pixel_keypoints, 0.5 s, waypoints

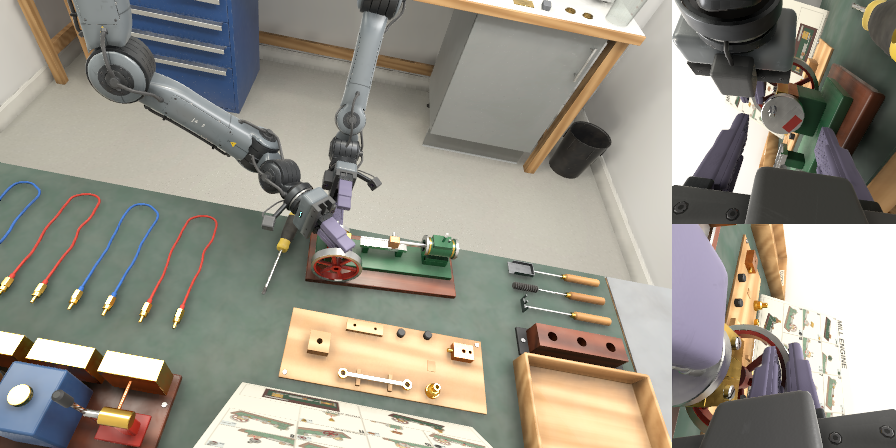R 17 46 794, 65 71 -28, 30 -57 -76, 10. L 9 -21 900, -6 79 -61, -22 59 78, 64. Base. Camera 768, 13 -60 -79

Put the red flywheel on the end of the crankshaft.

R470466503507533498510525508 L507427500499501500507467500 B500500500
